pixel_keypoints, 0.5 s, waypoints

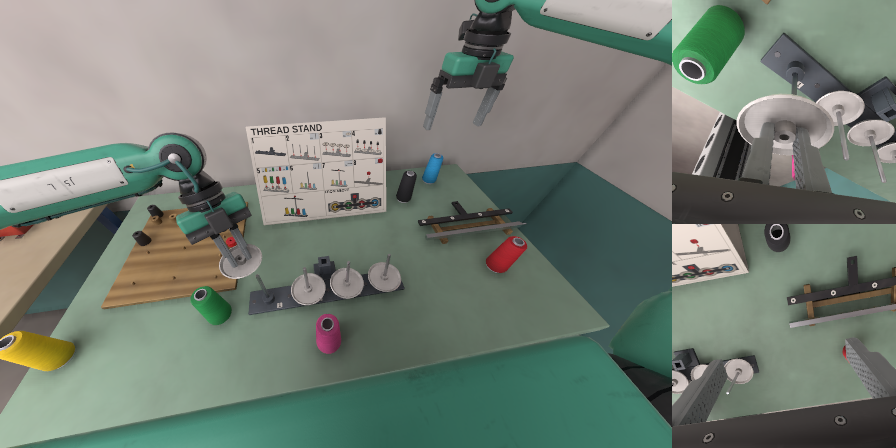R 261 -227 495, 0 67 74, 99 -12 11, 110. L -198 67 458, 26 85 45, 77 -47 44, 18. Base. Camera 1316, 0 -67 -74

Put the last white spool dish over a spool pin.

R642246501 L389489498423560489414568507 B500500500
